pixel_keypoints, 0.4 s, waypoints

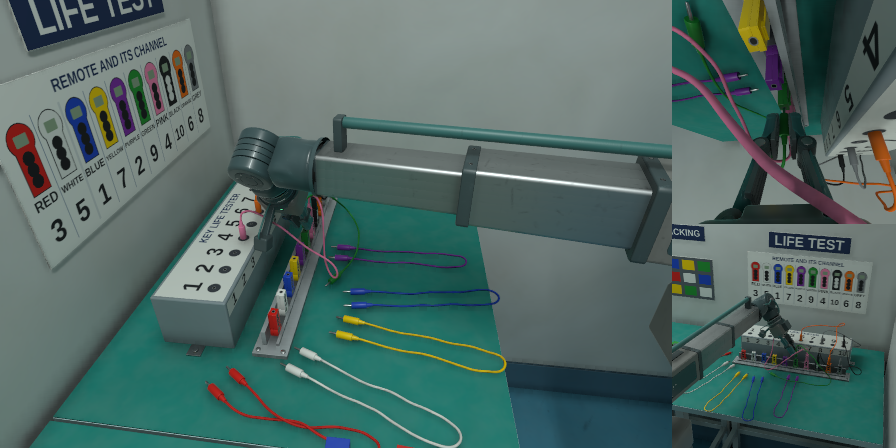R -66 -7 860, 22 38 90, -95 -14 29, 10. Base. Camera 538, -4 -85 -53

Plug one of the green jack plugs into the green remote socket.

R445462511470504511461502507 B500500500
